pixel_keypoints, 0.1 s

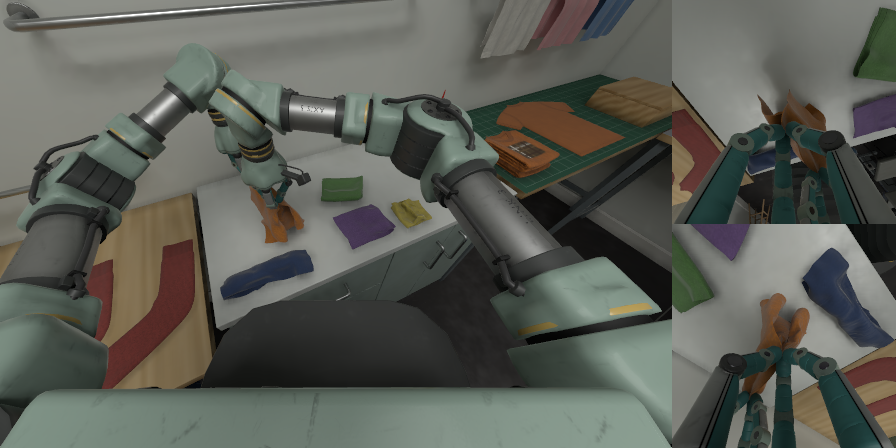R -150 -57 544, -5 51 86, -78 51 -35, 0, tips 0 -12 147, 5 4 147, -5 3 148. L -218 -124 597, 11 67 73, 78 -52 35, 0, tips 0 11 148, 5 -5 147, -5 -4 148. Base. Head 0 52. Camera 972, 0 -62 -79

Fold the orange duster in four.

R427398486444451494432460484t500518490i478486483m523488482 L396355483423417492411427482t500479488i478514484m522515483 B500500500
